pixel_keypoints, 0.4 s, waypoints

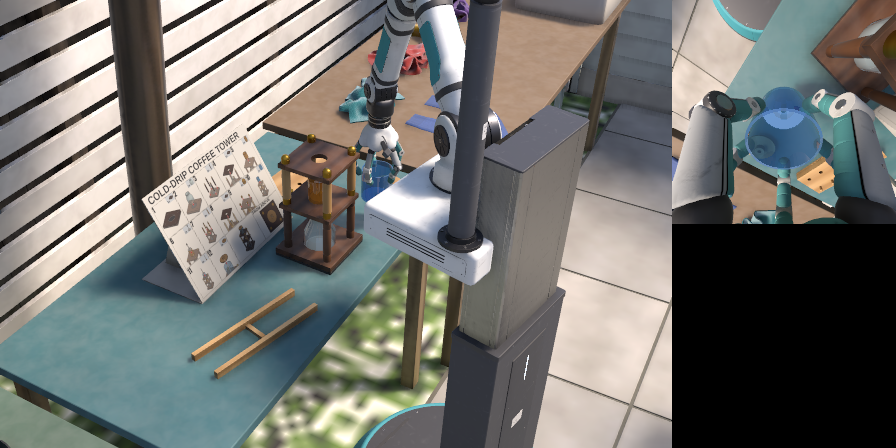R 112 -141 2361, -1 81 59, -72 -42 56, 80, tips 0 -48 146, 45 -15 146, 29 39 146, -28 39 146, -45 -15 146. Base. Camera 1438, 0 -81 -59

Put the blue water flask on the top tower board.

R539283453549354456525337453t500512497i483506495m489485495r511486495l517506496 B500500500
